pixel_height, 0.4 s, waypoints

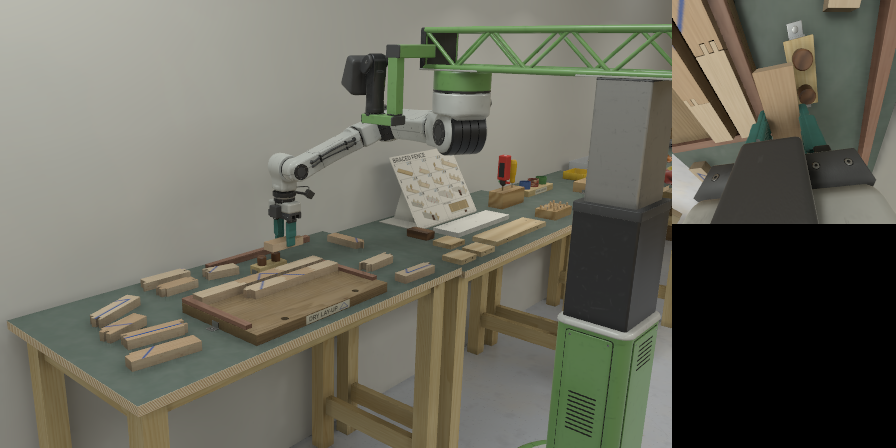R -149 577 1939, 0 100 0, -71 0 70, 41. Base. Camera 677, 0 26 97, 100 -1 0

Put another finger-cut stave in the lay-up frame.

R260255101500498500490 B500500500
